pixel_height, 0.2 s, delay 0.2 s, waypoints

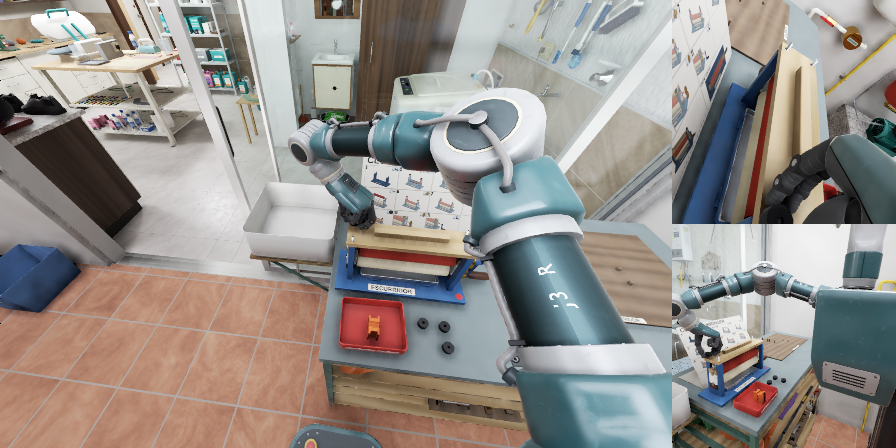R 49 425 420, 0 100 0, 91 0 -40, 23, tips 15 25 125, 24 62 125, 7 66 125, -10 43 56, -22 42 51. Base. Camera 622, 0 72 69, 100 0 0

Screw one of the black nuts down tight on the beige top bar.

R355219199501394500504t499500500i500506500m500502500r500500502l501498501 B500500500
